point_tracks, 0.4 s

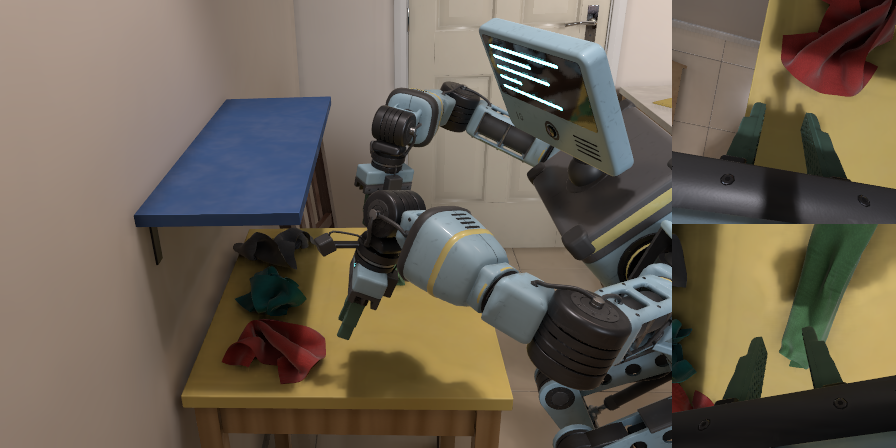R 86 -9 1389, -14 89 44, 89 -9 46, 35. L 16 159 1054, -34 84 43, 5 -44 90, 36. Base. Camera 715, -5 -90 -44
0: (385.3, 166.1, 1.337)
1: (364.3, 219.7, 1.377)
2: (386.7, 217.5, 1.402)
10: (372.1, 261.2, 1.002)
11: (345.7, 312.2, 1.079)
12: (344.3, 332.0, 1.029)
base: (0.000, 0.000, 0.000)

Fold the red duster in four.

0: (385.3, 166.1, 1.337)
1: (364.3, 219.8, 1.376)
2: (386.7, 217.6, 1.402)
10: (371.9, 257.3, 1.013)
11: (345.8, 308.1, 1.090)
12: (344.4, 327.5, 1.040)
base: (0.000, 0.010, 0.000)
